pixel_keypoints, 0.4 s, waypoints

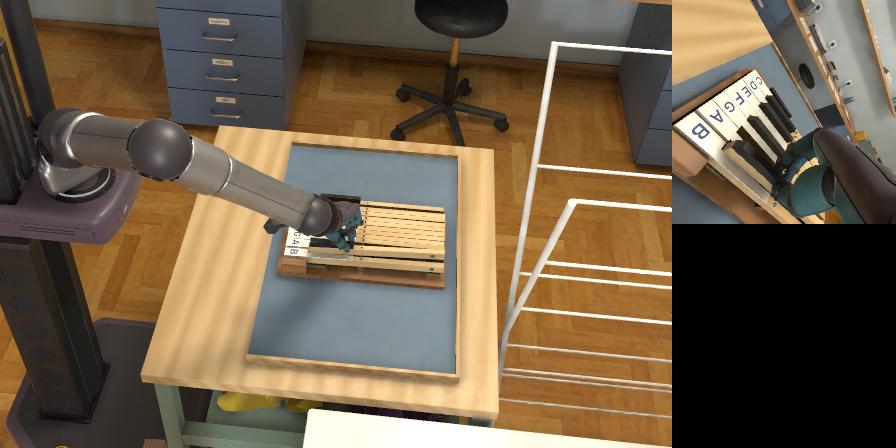R 21 39 1869, 34 66 67, 10 -73 67, 5, tips 15 37 124, 24 57 125, 5 57 125, -10 43 56, -22 41 51. Base. Camera 1456, 2 -70 -72

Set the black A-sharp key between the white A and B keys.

R489470501508532502509523500t503524490i496487494m500489495r500500500l500500500
